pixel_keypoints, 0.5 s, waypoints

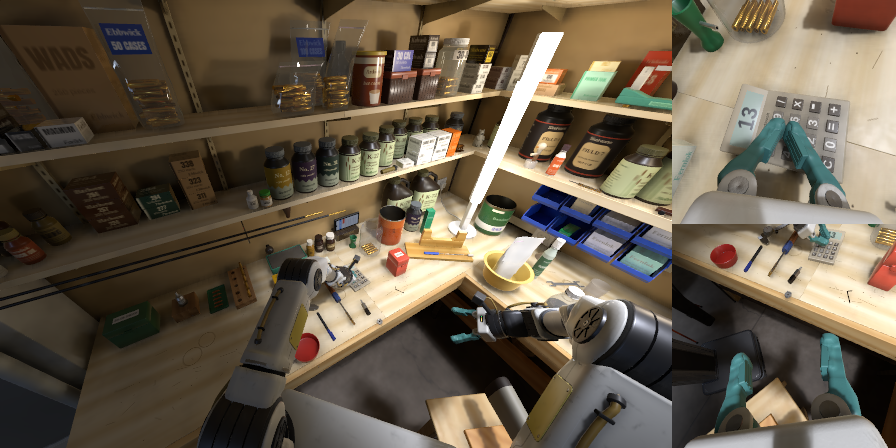R 347 290 655, -65 33 69, 37 -65 66, 72. L 73 224 1003, 39 16 90, 55 74 -38, 0. Camera 1630, 0 -79 -62

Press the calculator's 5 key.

R666647500 L506574493517575494514569494
